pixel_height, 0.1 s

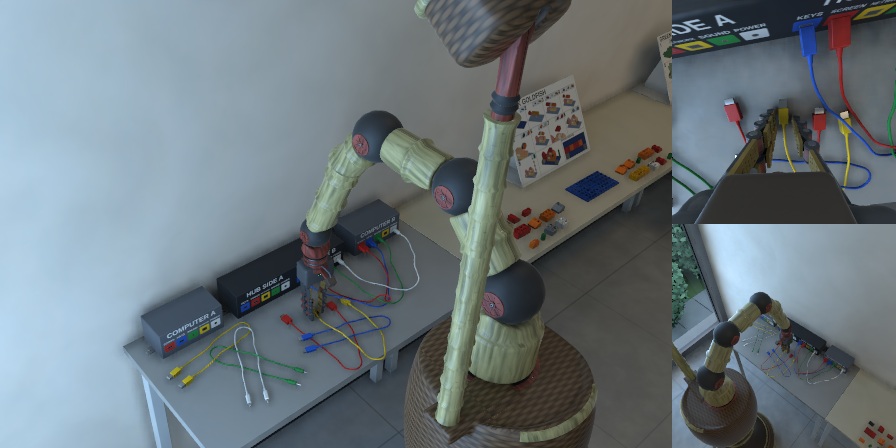R -24 1400 1438, 0 100 0, 83 0 55, 26. Base. Camera 1423, 2 61 79, 100 -3 0

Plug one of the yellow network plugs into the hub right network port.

R314308023500500500483 B500500500
